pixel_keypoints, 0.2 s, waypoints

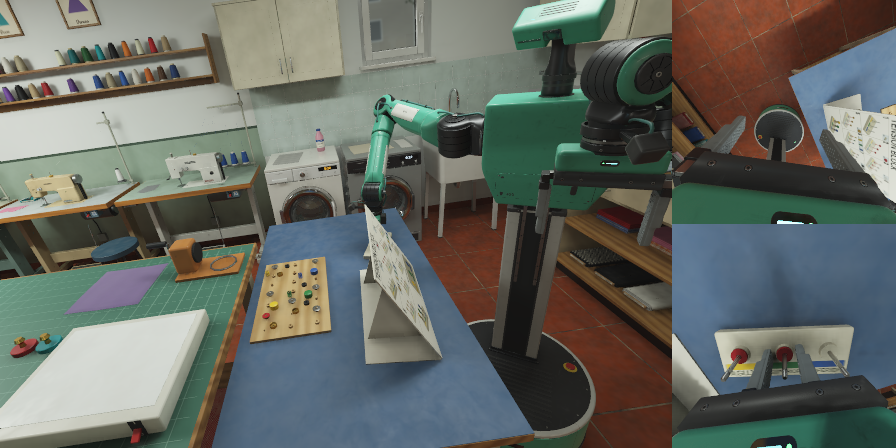R 165 64 1318, 12 89 44, 18 -46 87, 33. L 370 8 469, 13 89 44, -86 -12 50, 110. Base. Camera 1511, -12 -89 -44

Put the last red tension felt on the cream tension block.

R537478496 L771385500699499500810516500 B500500500
